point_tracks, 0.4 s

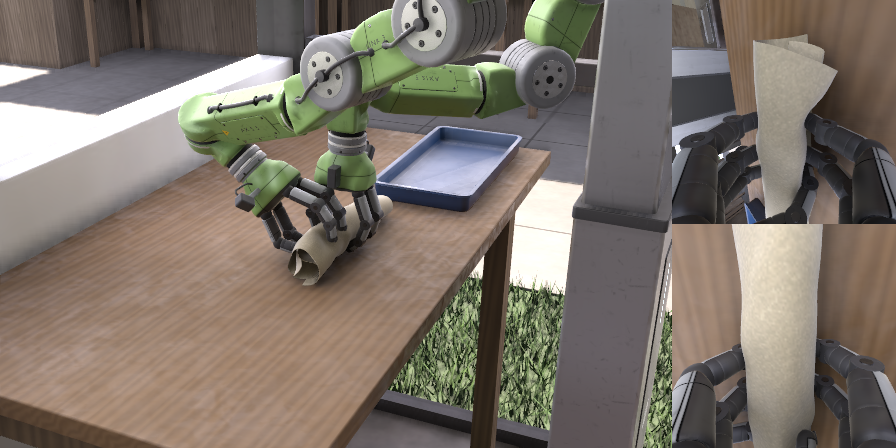R 12 22 1424, -3 92 40, 90 20 -39, 28, tips 19 -22 145, 18 22 146, -18 21 145, -18 -18 145. L -20 24 1366, 70 71 4, -60 57 56, 35, tips 19 24 146, 18 -27 147, -18 -30 147, -18 25 146. Base. Camera 1406, 0 -92 -39
0: (345.1, 166.4, 1.376)
1: (329.0, 233.3, 1.433)
2: (355.6, 239.5, 1.415)
3: (0.019, -0.022, 0.145)
4: (0.018, 0.022, 0.146)
5: (-0.018, 0.021, 0.145)
6: (-0.018, -0.018, 0.145)
10: (267.1, 183.3, 1.361)
11: (311.4, 248.3, 1.381)
12: (332.7, 228.3, 1.350)
13: (0.019, 0.024, 0.146)
14: (0.018, -0.027, 0.147)
15: (-0.018, -0.030, 0.147)
16: (-0.018, 0.025, 0.146)
base: (0.000, 0.000, 0.000)

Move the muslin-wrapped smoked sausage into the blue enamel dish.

0: (344.3, 164.9, 1.375)
1: (332.1, 232.9, 1.429)
2: (350.2, 237.1, 1.416)
3: (0.019, -0.009, 0.142)
4: (0.018, 0.004, 0.139)
5: (-0.018, 0.005, 0.140)
6: (-0.018, -0.003, 0.140)
10: (267.1, 183.8, 1.362)
11: (314.3, 246.1, 1.377)
12: (329.9, 231.4, 1.354)
13: (0.018, 0.009, 0.142)
14: (0.018, -0.005, 0.140)
15: (-0.018, -0.007, 0.140)
16: (-0.018, 0.004, 0.140)
